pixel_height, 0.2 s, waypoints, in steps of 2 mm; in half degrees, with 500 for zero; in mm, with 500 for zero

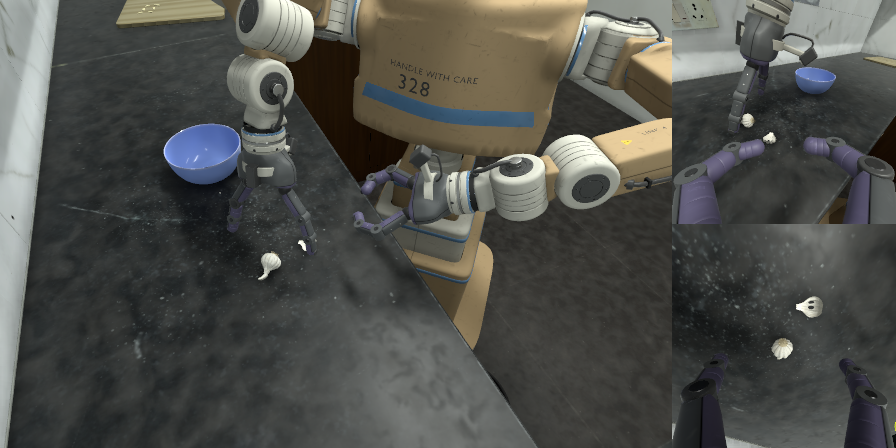R -113 494 439, -4 96 -26, 91 -7 -40, 126, tips 0 -73 147, 0 73 147. L 25 458 471, -88 38 28, 26 -10 96, 40, tips 0 28 130, 0 -28 131. Camera 1401, -1 73 68, 100 2 0

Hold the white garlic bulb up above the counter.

R270234454t500499499i500501500 L356203471500500500503t500502503i500497502
